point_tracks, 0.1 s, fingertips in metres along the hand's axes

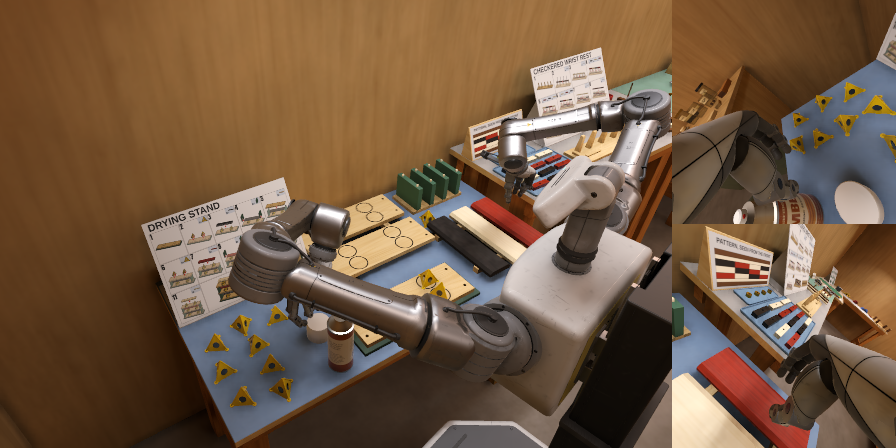R 565 -92 1613, 1 78 62, 74 -42 53, 40, tips 14 23 134, 26 79 135, 7 79 135, -11 44 71. L -65 213 1219, 14 82 56, 67 -50 56, 40, tips 14 -23 134, 26 -79 136, 6 -78 135, -10 -43 71. Base. Camera 1085, -1 -78 -62
0: (520.5, 161.9, 1.538)
1: (506.9, 197.9, 1.597)
2: (517.2, 190.5, 1.629)
3 thumb: (0.014, 0.023, 0.134)
4 index: (0.026, 0.079, 0.135)
5 middle: (0.007, 0.079, 0.135)
6 ring: (-0.011, 0.044, 0.071)
10: (299.1, 273.4, 1.152)
11: (316.6, 303.9, 1.236)
12: (299.4, 318.6, 1.203)
13 thumb: (0.014, -0.023, 0.134)
14 index: (0.026, -0.079, 0.136)
15 middle: (0.006, -0.078, 0.135)
16 ring: (-0.010, -0.043, 0.071)
base: (0.000, 0.000, 0.000)

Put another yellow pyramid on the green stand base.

0: (520.5, 162.0, 1.539)
1: (506.9, 198.0, 1.597)
2: (517.3, 190.6, 1.629)
3 thumb: (0.014, 0.022, 0.134)
5 middle: (0.007, 0.078, 0.135)
6 ring: (-0.010, 0.044, 0.071)
10: (289.5, 281.4, 1.133)
11: (305.9, 310.5, 1.221)
12: (294.3, 328.0, 1.180)
13 thumb: (0.014, -0.024, 0.134)
